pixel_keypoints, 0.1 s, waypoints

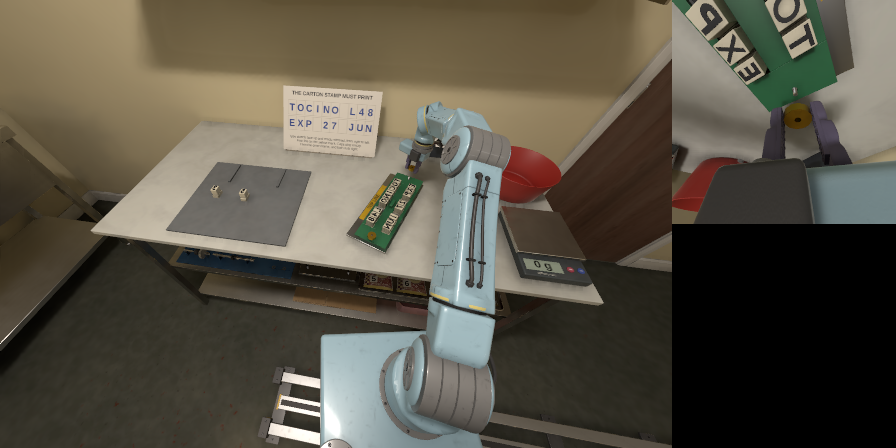R 293 -203 888, 0 63 78, -67 -58 47, 27. Base. Camera 1450, 0 -63 -78

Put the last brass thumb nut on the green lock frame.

R587375505580420512574416498 B500501500
